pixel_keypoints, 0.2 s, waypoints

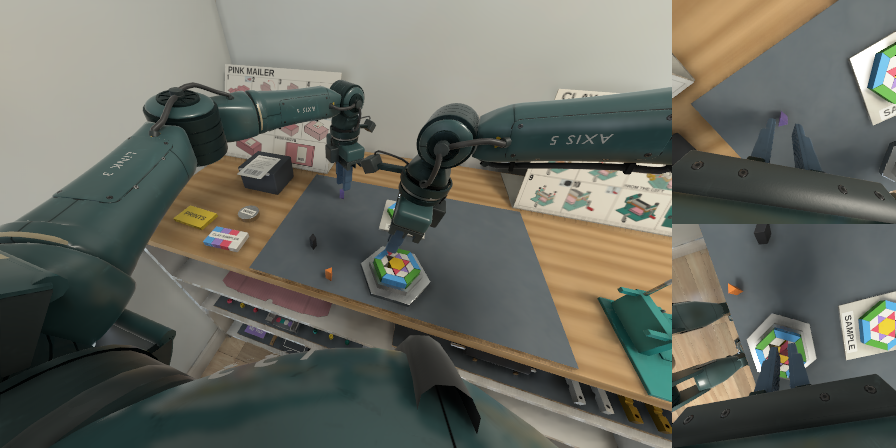R 108 34 422, -13 67 73, 34 -66 67, 13. L 21 -114 616, 0 71 71, 46 63 -63, 24. Base. Camera 417, 0 -71 -70

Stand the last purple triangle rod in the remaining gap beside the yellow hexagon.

R582455497556536501557521493 L508374500510443500503431500
